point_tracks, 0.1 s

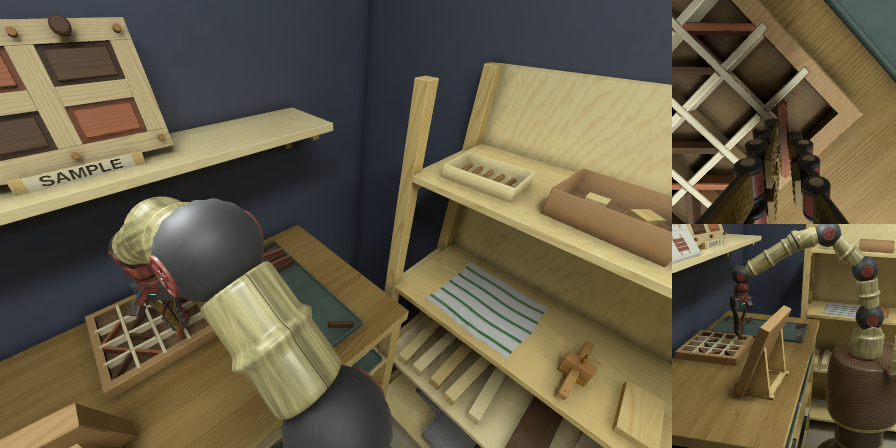R -414 254 815, 1 75 66, 100 0 -2, 7. Base. Camera 771, 0 -81 -59
0: (161.8, 291.5, 0.736)
1: (173.9, 318.8, 0.815)
2: (184.1, 318.9, 0.815)
base: (0.000, 0.000, 0.000)

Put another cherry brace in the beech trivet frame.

0: (150.9, 297.8, 0.724)
1: (165.9, 324.3, 0.805)
2: (173.4, 324.7, 0.804)
